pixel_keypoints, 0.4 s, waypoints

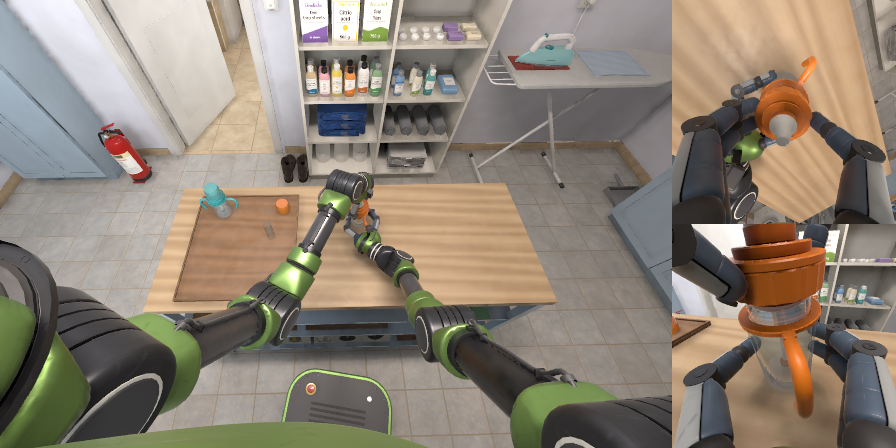R 82 -33 1017, -21 -79 57, 97 -23 3, 51, tips 0 -34 145, 12 33 146, -12 34 146. L 77 -62 945, 6 38 92, 60 -75 27, 52, tips 0 35 145, 12 -34 147, -12 -34 146. Base. Camera 907, 0 -54 -84

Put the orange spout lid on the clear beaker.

R531527500514487500529482499t500524494i500480495m500479495 L524445508528463505517482509t500478495i500519496m500520495 B500500500
